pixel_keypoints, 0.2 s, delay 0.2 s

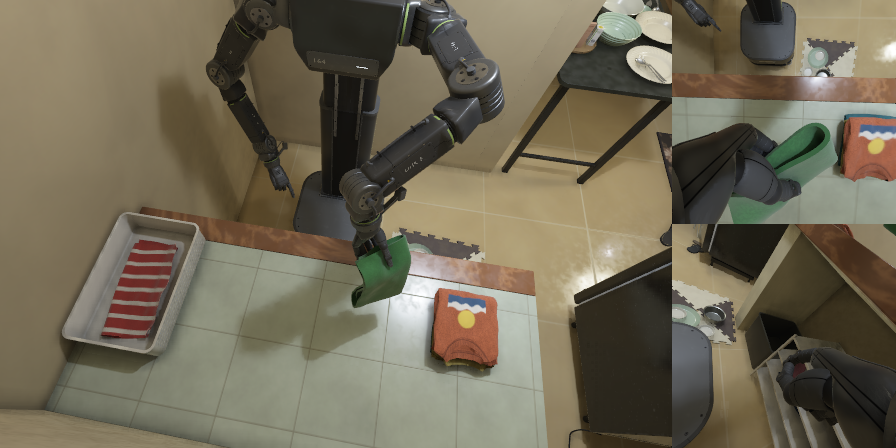R -209 -146 1499, -2 46 89, 52 76 -39, 0, tips 28 66 79, 24 92 102, 4 34 54, -9 31 50, -19 31 46. L 113 84 832, 49 86 14, 32 -2 -95, 9, tips 13 -28 106, 17 -50 106, 4 -49 106, -10 -57 102, -26 -92 83. Base. Camera 1909, 2 -46 -89

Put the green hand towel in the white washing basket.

R445419500t500500500i500500500m500500500r500500500l500500500 L525484500552554505547553495t502492498i500504499m500503499r500500500l500500500 B517495465
